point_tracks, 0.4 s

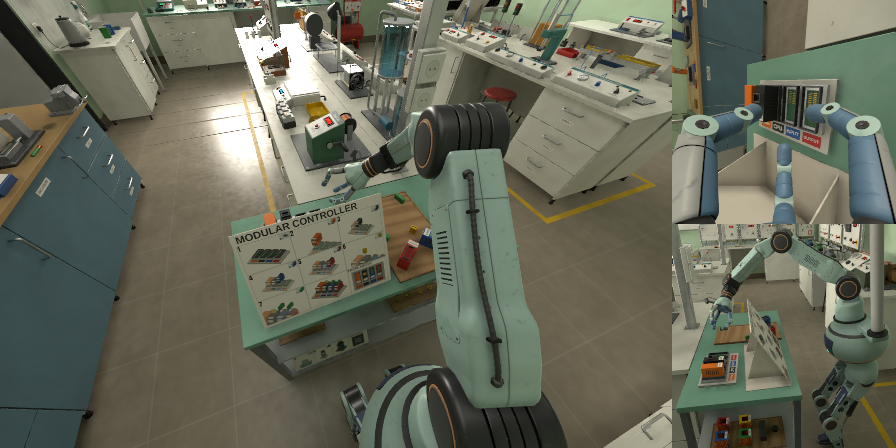R -15 -116 822, -75 36 56, 63 65 43, 52, tips 0 -34 147, 29 18 146, -29 17 146. Base. Camera 728, 0 -64 -77
0: (358.3, 173.3, 0.755)
1: (323.9, 182.2, 0.806)
2: (337.1, 196.9, 0.837)
3: (0.000, -0.034, 0.147)
4: (0.029, 0.018, 0.146)
5: (-0.029, 0.017, 0.146)
base: (0.000, 0.000, 0.000)

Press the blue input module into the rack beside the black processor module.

0: (392.9, 179.3, 0.755)
1: (357.2, 179.1, 0.817)
2: (363.3, 199.0, 0.828)
4: (0.030, 0.018, 0.146)
5: (-0.030, 0.018, 0.147)
